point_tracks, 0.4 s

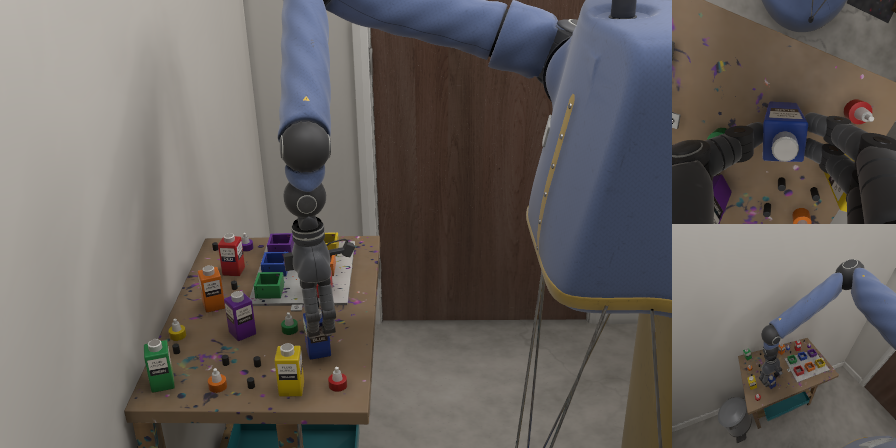R -38 187 1530, 7 90 44, 21 41 -88, 36, tips 0 -29 175, 15 29 177, -15 29 177. Base. Camera 946, -6 -89 -46
0: (310.5, 265.2, 1.477)
1: (312.9, 311.8, 1.554)
2: (318.4, 326.8, 1.505)
3: (0.000, -0.029, 0.175)
4: (0.015, 0.029, 0.177)
5: (-0.015, 0.029, 0.177)
base: (0.000, 0.000, 0.000)

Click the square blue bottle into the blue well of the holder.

0: (306.0, 248.0, 1.486)
1: (309.6, 297.0, 1.557)
2: (313.0, 307.5, 1.521)
3: (0.000, 0.003, 0.161)
4: (0.015, 0.002, 0.168)
5: (-0.015, 0.002, 0.168)
